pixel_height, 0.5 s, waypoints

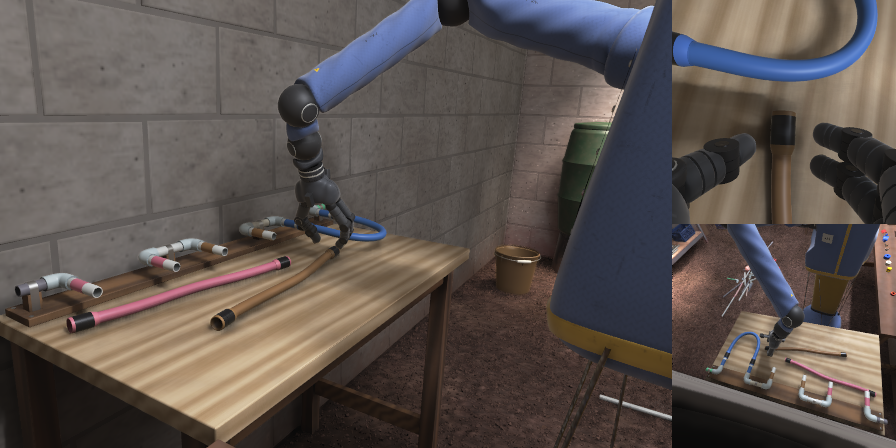R -8 334 1237, 23 91 34, 91 -8 -41, 48, tips 0 -36 176, 15 34 178, -15 35 178. Base. Camera 395, 1 24 97, 100 -4 0

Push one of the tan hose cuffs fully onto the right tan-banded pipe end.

R330248026494499503485t500508500i500490500m500492500 B500500500
